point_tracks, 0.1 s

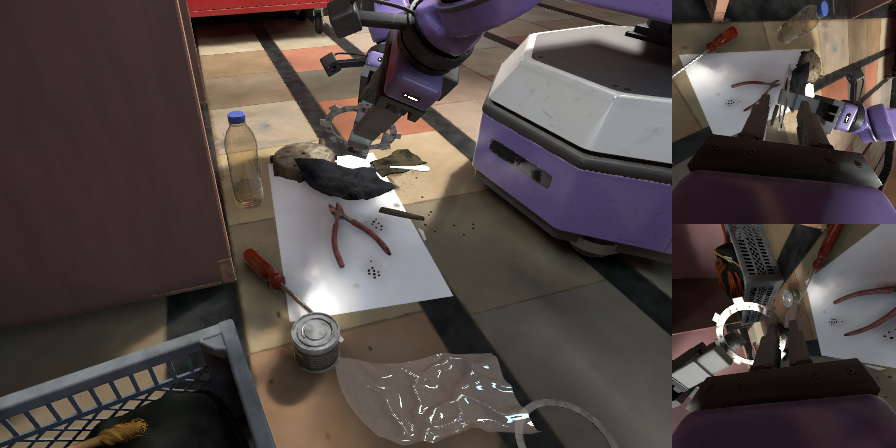R 33 -112 603, -30 89 -35, -2 36 93, 16. L 43 -135 521, -35 27 90, 19 -92 35, 40. Camera 454, -1 -80 -60
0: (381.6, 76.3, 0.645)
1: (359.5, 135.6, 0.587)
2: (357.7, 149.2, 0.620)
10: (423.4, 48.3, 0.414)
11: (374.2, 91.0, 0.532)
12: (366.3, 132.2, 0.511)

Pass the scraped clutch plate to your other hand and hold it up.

0: (381.6, 76.3, 0.645)
1: (359.0, 138.7, 0.594)
2: (358.1, 146.4, 0.613)
10: (423.7, 48.2, 0.413)
11: (371.7, 104.4, 0.524)
12: (369.1, 118.1, 0.517)
